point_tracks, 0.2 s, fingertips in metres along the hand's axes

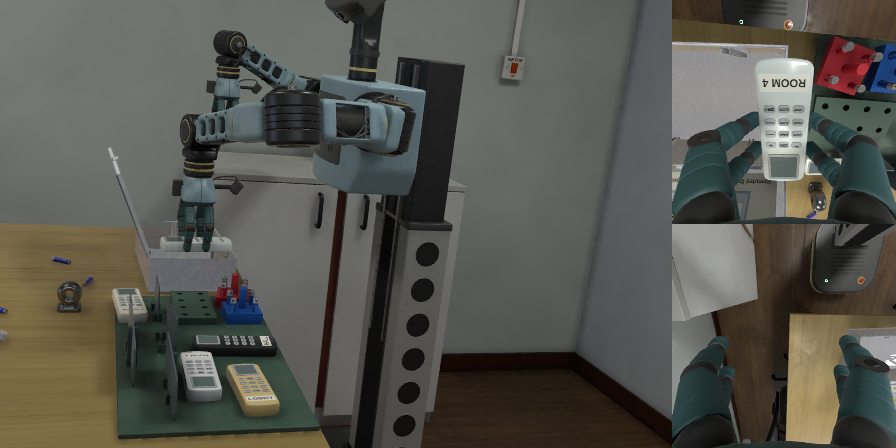R -295 -251 2061, -10 97 23, 29 25 -92, 112, tips 19 -66 131, 19 66 131, -19 66 131, -19 -66 131. L -285 34 1566, -10 97 22, 34 24 -91, 44, tips 19 30 130, 19 -30 131, -19 -30 131, -19 30 131. Base. Camera 525, 10 -97 -23
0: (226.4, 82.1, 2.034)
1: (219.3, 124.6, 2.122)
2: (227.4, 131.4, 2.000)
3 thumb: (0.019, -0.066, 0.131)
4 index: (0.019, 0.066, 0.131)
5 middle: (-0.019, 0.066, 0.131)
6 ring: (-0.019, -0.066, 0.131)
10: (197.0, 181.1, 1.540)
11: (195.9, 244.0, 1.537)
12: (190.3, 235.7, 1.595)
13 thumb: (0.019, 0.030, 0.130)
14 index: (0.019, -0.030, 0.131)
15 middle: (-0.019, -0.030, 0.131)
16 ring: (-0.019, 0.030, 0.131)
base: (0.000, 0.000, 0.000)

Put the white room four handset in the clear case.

0: (226.5, 82.1, 2.035)
1: (219.4, 124.7, 2.123)
2: (227.5, 131.4, 2.001)
10: (191.7, 176.4, 1.600)
11: (189.6, 236.0, 1.605)
12: (185.9, 229.8, 1.649)
13 thumb: (0.019, 0.014, 0.126)
14 index: (0.019, -0.004, 0.123)
15 middle: (-0.019, -0.005, 0.123)
16 ring: (-0.019, 0.005, 0.123)
